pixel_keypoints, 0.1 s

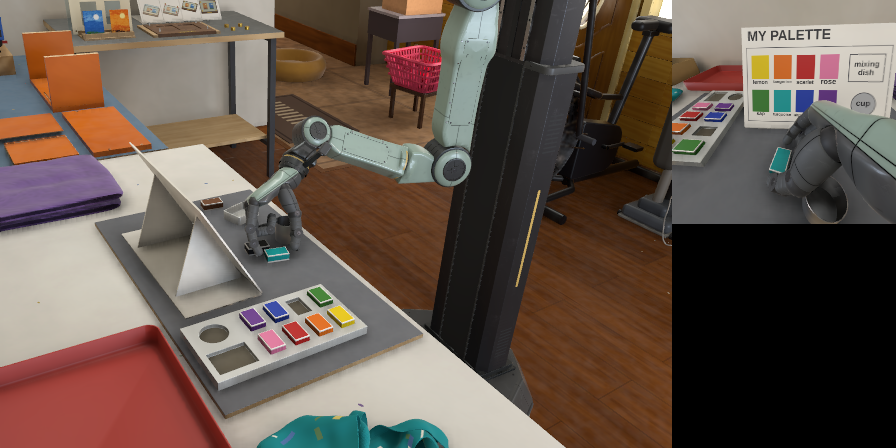R -122 43 1281, 17 98 -9, -93 13 -36, 36, tips 19 18 149, 19 95 150, 8 53 90, -14 48 79. Base. Camera 689, 6 -88 -47

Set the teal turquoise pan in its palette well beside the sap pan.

R430448502450532500429536504t500511500i500489500m500500499r500500499
